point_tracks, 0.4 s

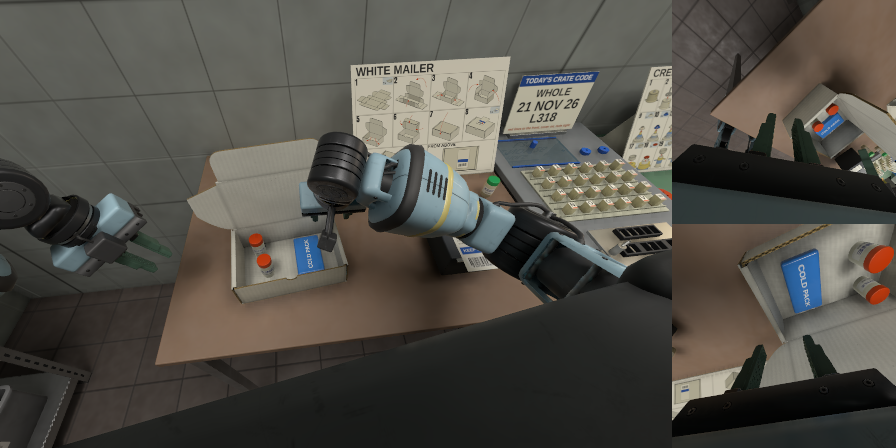R -11 -20 569, -6 26 96, -99 8 -9, 52. L -315 60 490, 32 46 83, 67 -73 15, 24. Base. Head -15 52. Camera 1369, 0 -62 -79
0: (333.1, 191.7, 0.454)
1: (347.2, 212.0, 0.572)
2: (311.9, 214.6, 0.566)
10: (82.0, 226.4, 0.391)
11: (164.7, 248.0, 0.494)
12: (145.7, 266.7, 0.487)
base: (0.000, 0.000, 0.000)
head: (-0.262, 0.906)

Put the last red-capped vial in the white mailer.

0: (383.9, 179.8, 0.452)
1: (395.0, 208.8, 0.563)
2: (356.3, 205.8, 0.568)
10: (64.6, 223.9, 0.397)
11: (155.8, 244.5, 0.490)
12: (140.0, 266.8, 0.481)
